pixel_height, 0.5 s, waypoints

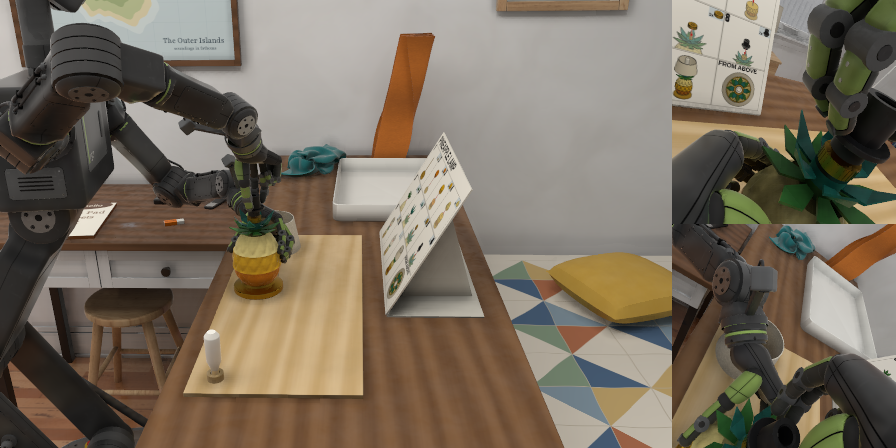R -170 443 1223, 0 100 1, 24 -1 97, 35, tips 15 22 124, 24 72 125, 6 72 125, -10 40 63, -22 39 57. L -167 553 1225, -14 47 -87, -99 -1 15, 91, tips 16 9 124, 22 -95 126, 5 -98 126, -12 -97 123, -28 -93 107. Base. Camera 650, 0 38 93, 100 1 0

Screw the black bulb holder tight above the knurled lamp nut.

R253199207500450500501t500500500i500500500m500499500r500501502l500501502 L258250094500500499485t496472504i499521500m500510500r500504500l500500500 B500500500
